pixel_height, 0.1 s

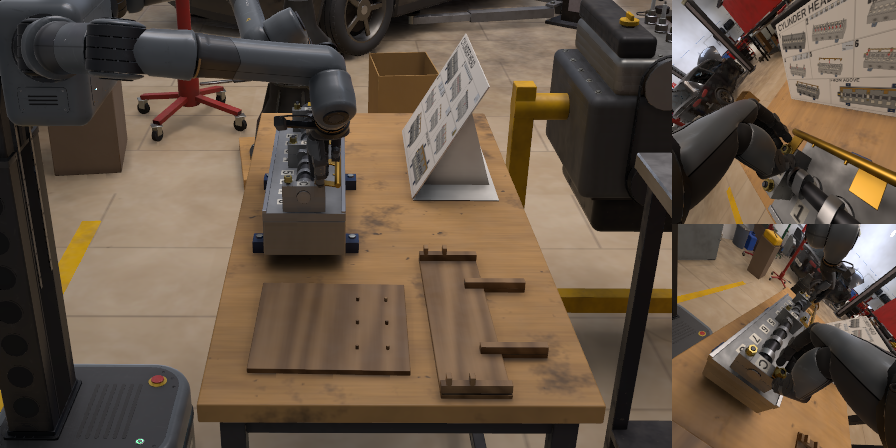R -30 677 1555, 0 100 7, -8 -7 99, 19, tips 17 29 123, 25 64 125, 6 64 124, -13 40 66. L -28 676 1969, 4 100 6, -51 7 -86, 18, tips 16 -29 123, 25 -64 125, 6 -64 124, -13 -40 66. Base. Camera 865, 0 45 89, 100 0 0

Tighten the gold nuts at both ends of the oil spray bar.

R318174188500503500492t500503500i500495500m500497500r500500500 L322099189500503501492t500497500i500505500m500505500r500500500 B500500500
